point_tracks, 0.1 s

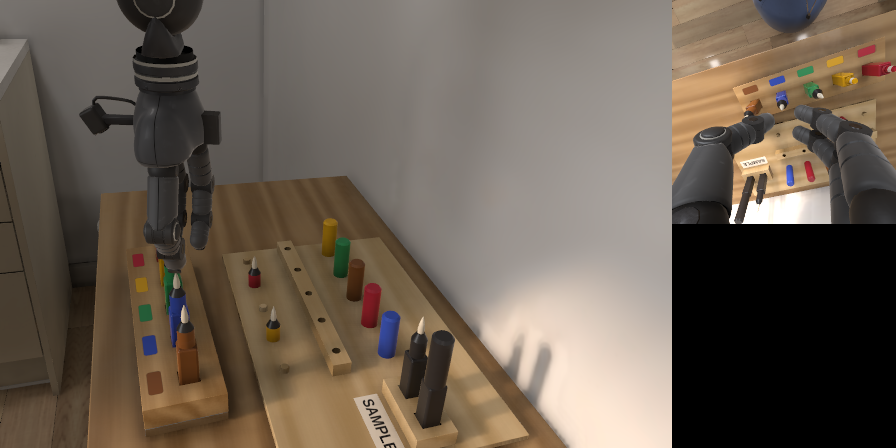R -174 21 651, -6 87 48, 2 -48 88, 24, tips 0 -24 177, 15 23 178, -15 23 178. Camera 517, 6 -88 -47
0: (171.1, 140.2, 0.593)
1: (174.2, 251.7, 0.631)
2: (184.2, 231.5, 0.670)
3: (0.000, -0.024, 0.177)
4: (0.015, 0.023, 0.178)
5: (-0.015, 0.023, 0.178)

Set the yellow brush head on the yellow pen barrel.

0: (200.2, 136.8, 0.605)
1: (207.3, 246.4, 0.644)
2: (201.6, 227.5, 0.680)
4: (0.015, 0.022, 0.178)
